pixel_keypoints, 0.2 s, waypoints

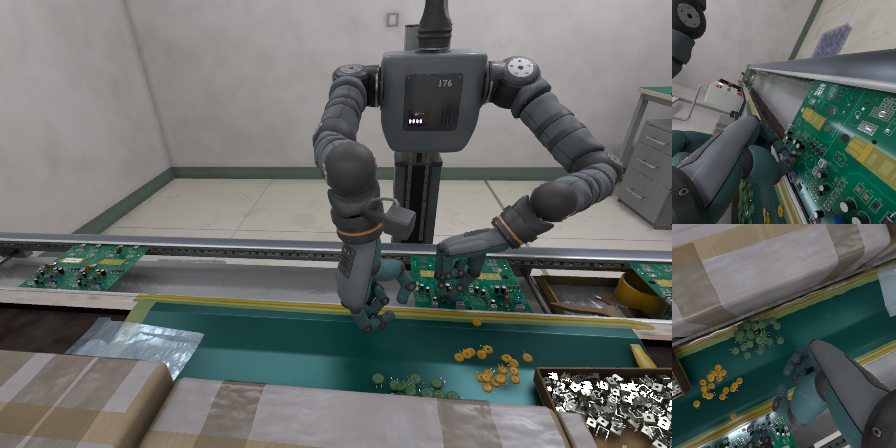R 92 122 501, 69 51 52, -61 79 4, 5, tips 18 33 107, 18 62 108, 6 43 74, -10 40 66, -22 39 59. L 201 121 622, -20 95 24, 90 27 -33, 0, tips 15 -40 124, 16 -56 126, 7 -45 63, -10 -43 56, -22 -42 51. Camera 447, -4 -87 -49

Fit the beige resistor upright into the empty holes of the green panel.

R507569500569611500556636500t500500499i500500500m500500500r500500500l500500499 L630501497617599497605594497t500504500i500497499m500500500r500501501l500500500
